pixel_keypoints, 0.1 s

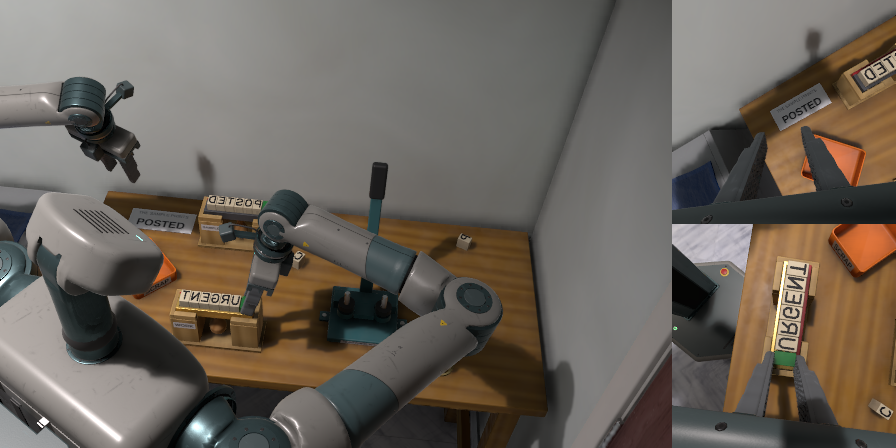R -166 149 1448, -30 63 72, 9 -73 68, 26. L -438 -111 1545, 0 39 92, 89 43 -18, 46. Base. Camera 1290, 5 -68 -73

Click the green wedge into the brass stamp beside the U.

R428558500409641491417588508 L271375500 B500500500
